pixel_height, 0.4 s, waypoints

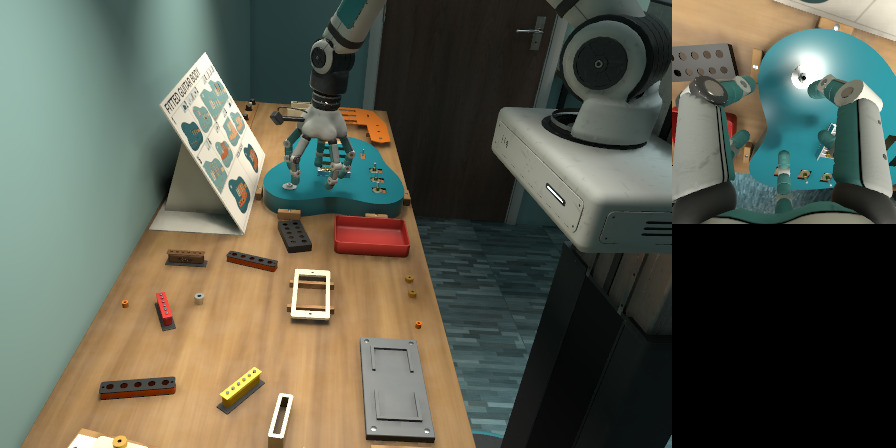R -7 508 1138, -8 100 2, 64 4 77, 101, tips 0 -63 147, 53 -17 147, 32 45 147, -33 46 147, -53 -17 147. Base. Camera 600, 4 49 87, 100 -7 0

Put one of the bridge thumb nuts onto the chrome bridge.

R286190092503440497468t500514500i483506500m489484500r511485500l517506500 B500501500
